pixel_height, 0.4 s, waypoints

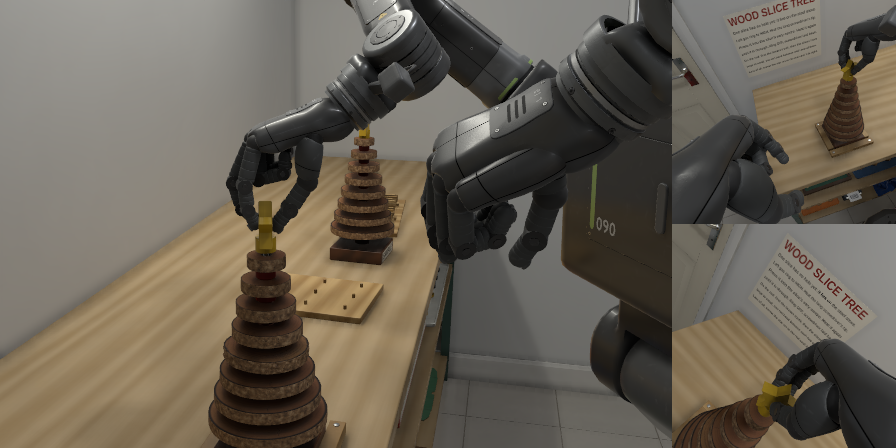R -69 213 765, -21 98 -5, -98 -22 -5, 8, tips 15 37 124, 24 60 125, 6 61 125, -11 43 56, -22 42 50. L 105 160 502, 7 91 40, 99 0 -16, 20, tips 15 -22 124, 15 -71 126, 7 -43 74, -10 -40 66, -22 -39 60. Base. Camera 432, 0 27 96, 100 -1 0

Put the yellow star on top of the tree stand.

R267220216501595499492t505524490i497487495m500487494 L482247272 B500500500
